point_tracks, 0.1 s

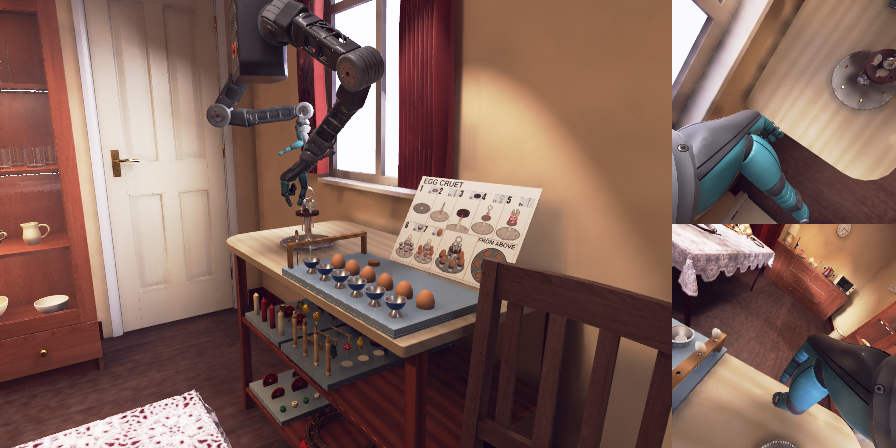R -135 -72 1506, 1 98 22, -88 11 -46, 8, tips 15 31 124, 15 63 125, 6 44 74, -10 40 66. L -189 -261 1945, -69 73 6, -71 -64 -29, 96, tips 15 12 123, 21 -106 124, 4 -106 125, -13 -107 122. Base. Camera 436, -1 -98 -21
0: (292.7, 164.5, 1.480)
1: (297.7, 200.8, 1.512)
2: (289.9, 201.6, 1.500)
3: (0.015, 0.031, 0.124)
4: (0.015, 0.063, 0.125)
5: (0.006, 0.044, 0.074)
6: (-0.010, 0.040, 0.066)
10: (309.7, 140.7, 1.938)
11: (280.3, 152.1, 1.928)
12: (300.4, 170.8, 1.962)
13: (0.015, 0.012, 0.123)
14: (0.021, -0.106, 0.124)
15: (0.004, -0.106, 0.125)
16: (-0.013, -0.107, 0.122)
base: (0.000, 0.000, 0.000)

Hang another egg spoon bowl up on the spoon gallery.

0: (298.4, 167.0, 1.433)
1: (303.4, 204.4, 1.464)
2: (295.4, 205.3, 1.451)
4: (0.015, 0.063, 0.126)
10: (309.7, 140.6, 1.938)
11: (280.3, 152.0, 1.928)
12: (300.4, 170.7, 1.962)
